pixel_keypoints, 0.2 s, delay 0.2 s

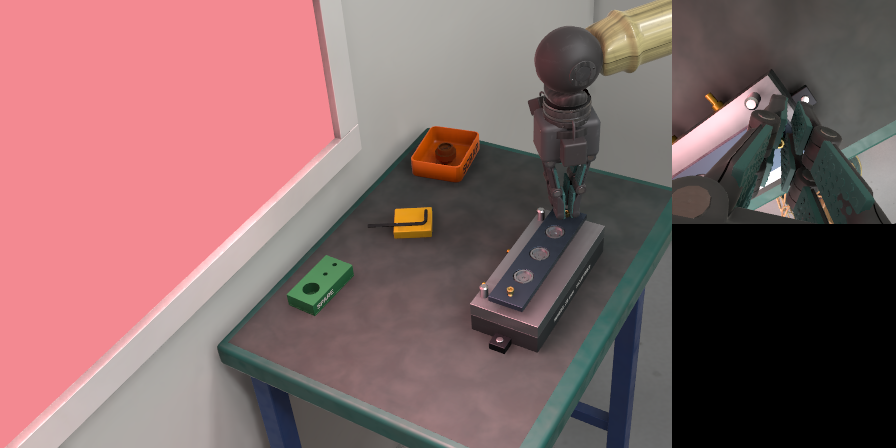R 333 -36 1349, 13 77 62, 99 -14 -3, 8. Camera 1746, -13 -77 -62

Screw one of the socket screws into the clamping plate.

R735362496728460501740467493
